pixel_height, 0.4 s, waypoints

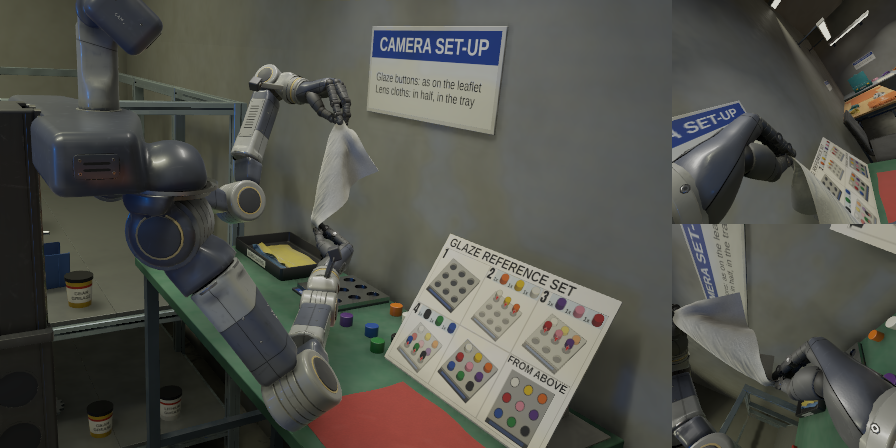R -12 381 1352, -51 -37 77, 83 0 55, 0, tips 14 42 125, 25 50 125, 6 51 126, -10 42 56, -22 42 51. L 20 138 1379, 53 69 -49, -58 72 39, 0, tips 15 -41 123, 24 -47 125, 6 -45 125, -10 -43 56, -22 -41 51. Base. Camera 627, 2 26 97, 100 -6 0

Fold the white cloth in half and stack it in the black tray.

R322228254493502496500t507545472i491477488m498477485r500501499l501499501 L340119489500500500500t507461475i491521488m497519486r499500500l500500500 B500500500
